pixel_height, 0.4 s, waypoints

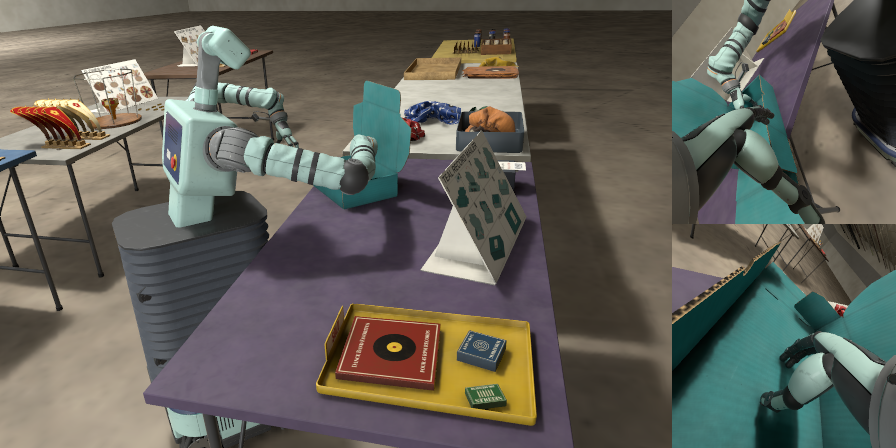R 29 684 1705, 0 100 0, -14 0 99, 49, tips 12 9 104, 17 71 105, 3 69 104. L -224 597 1895, -4 100 -2, -59 -1 81, 81, tips 13 31 89, 17 -110 90, 3 -110 91. Base. Camera 698, -3 43 90, 100 6 0

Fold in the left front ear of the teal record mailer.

R356191006500500500481t501513499i500492500m500499500 L285152101500500500482t501479514i496520514m502572476 B500500500
